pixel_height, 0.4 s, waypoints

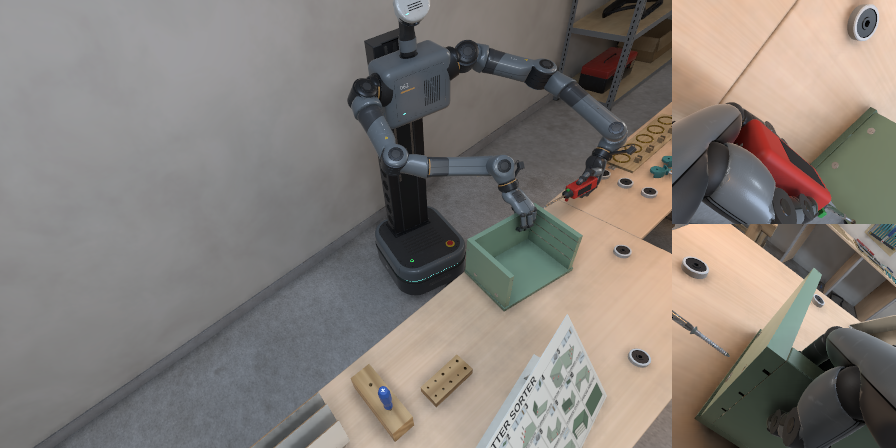R 441 1069 963, 1 100 -1, 44 -1 -90, 9, tips 16 35 123, 25 61 124, 6 61 124, -14 61 121. L 666 1054 1079, -88 0 -47, -9 -98 16, 35, tips 27 -22 123, 26 -73 125, 6 -73 124, -14 -66 121. Base. Camera 1187, -14 69 71, 98 20 0

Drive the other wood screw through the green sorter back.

R520224103502500501491t508542474i498476488m500487494r501493498 L575188131500500500485t501454479i497533488m500517494
